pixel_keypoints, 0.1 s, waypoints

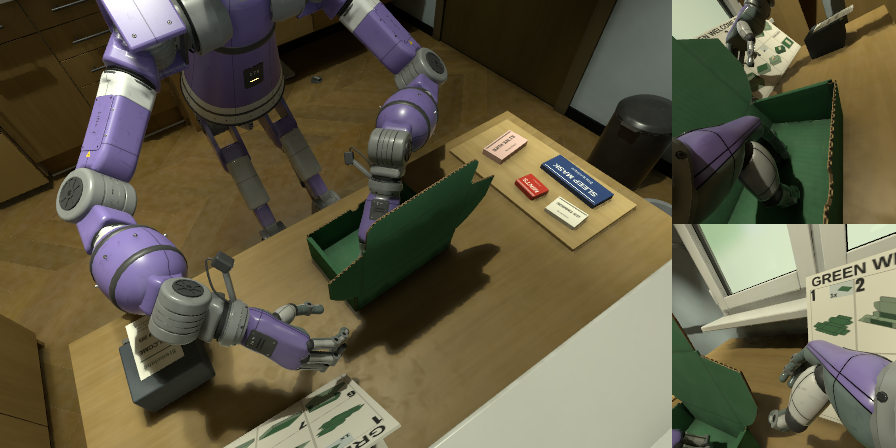R -12 156 624, 64 -5 76, 64 58 -50, 42, tips 14 18 124, 21 75 125, 4 75 125, -13 75 122. L 76 54 837, 9 60 80, 26 -78 56, 42, tips 15 -18 124, 21 -74 125, 4 -76 125, -13 -75 121. Base. Camera 722, -9 -60 -79

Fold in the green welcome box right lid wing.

R444688489488633493514679489t500500500m500501500r500500500 L534491516538525512533557517t501498501i500497500m501499501r500500500 B500500500
